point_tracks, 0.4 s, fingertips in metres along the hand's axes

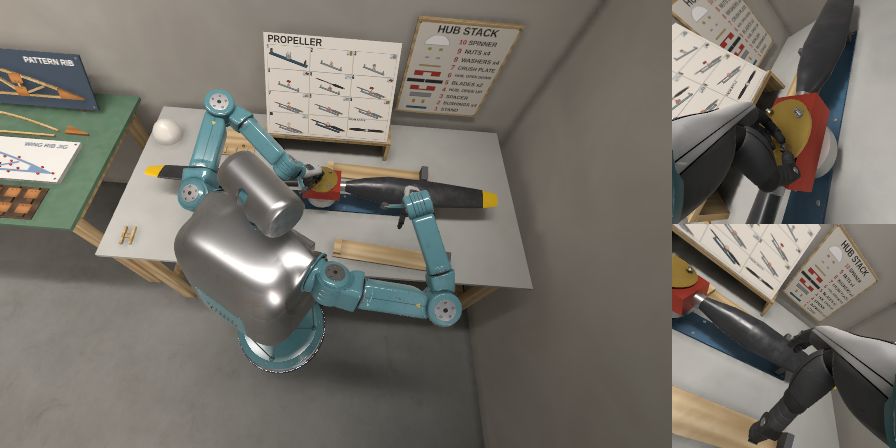R 230 -50 1067, -4 47 88, 31 -83 46, 96, tips 15 -22 118, 21 115 118, 4 117 120. L -89 -152 1248, -4 48 88, -69 62 -37, 8, tips 18 -30 106, 18 -63 108, 7 -43 72. Base. Camera 1199, 4 -47 -88
0: (412.2, 187.9, 0.961)
1: (399.2, 222.4, 1.040)
2: (406.6, 194.5, 1.094)
3 thumb: (0.015, -0.022, 0.118)
4 index: (0.021, 0.115, 0.118)
5 middle: (0.004, 0.117, 0.120)
10: (311.8, 165.2, 1.143)
11: (309.9, 186.6, 1.243)
12: (315.0, 182.6, 1.253)
13 thumb: (0.018, -0.030, 0.106)
14 index: (0.018, -0.063, 0.108)
15 middle: (0.007, -0.043, 0.072)
base: (0.000, 0.000, 0.000)

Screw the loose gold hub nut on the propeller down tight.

0: (412.3, 188.0, 0.961)
1: (399.3, 222.5, 1.040)
2: (406.7, 194.6, 1.094)
3 thumb: (0.015, -0.023, 0.118)
10: (311.9, 165.4, 1.142)
11: (310.7, 186.1, 1.244)
12: (314.3, 183.1, 1.252)
13 thumb: (0.018, -0.035, 0.106)
14 index: (0.019, -0.057, 0.108)
15 middle: (0.006, -0.043, 0.074)
